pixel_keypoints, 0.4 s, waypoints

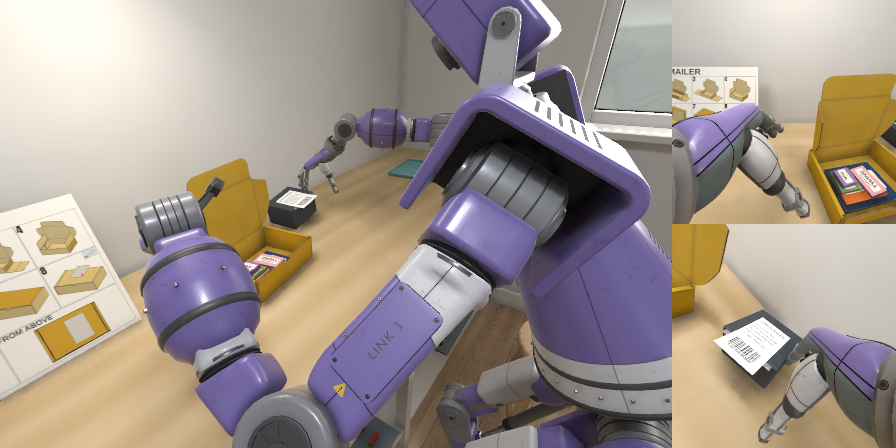R -57 -115 1150, 8 89 45, -95 -7 30, 96, tips 15 -12 123, 13 92 127, 4 106 125, -13 107 122. L -265 49 651, 16 46 87, 92 26 -31, 96, tips 15 12 123, 21 -106 124, 4 -106 126, -12 -107 122. Base. Camera 516, -4 -89 -45

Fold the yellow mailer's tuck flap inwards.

R426358307447428324409418323t500500501i508514497m501500500r501499500 L315494497381553498332527498t500500500i500500500m500500500r500499499 B500501502
